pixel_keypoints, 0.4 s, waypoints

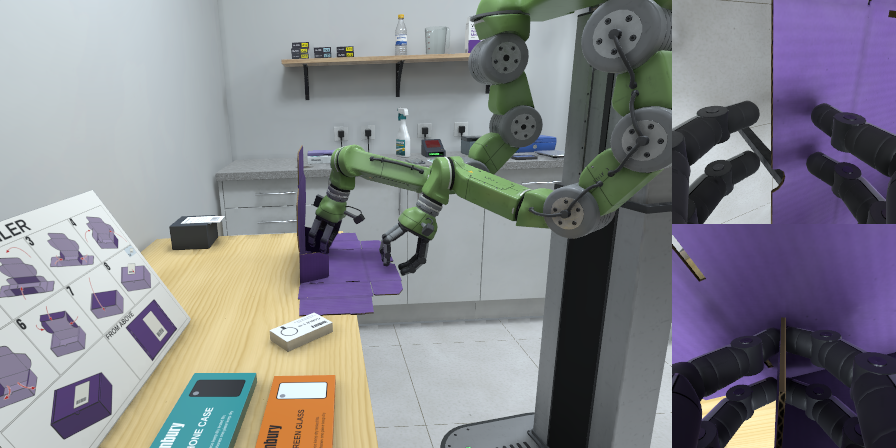R -46 61 1244, -32 87 37, -35 26 -90, 0, tips 18 -7 145, 18 5 145, -18 2 143, -18 -10 145. L 147 97 1120, -47 86 21, -88 -45 -14, 32, tips 18 24 146, 18 -24 147, -18 -24 146, -18 24 147. Base. Camera 404, -4 -96 -26

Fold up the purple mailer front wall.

R497482503486538502483541502t500530479i500458465m500461467r500546466 L573504504540558505558572504t500500500i500500500m500500500r500500500
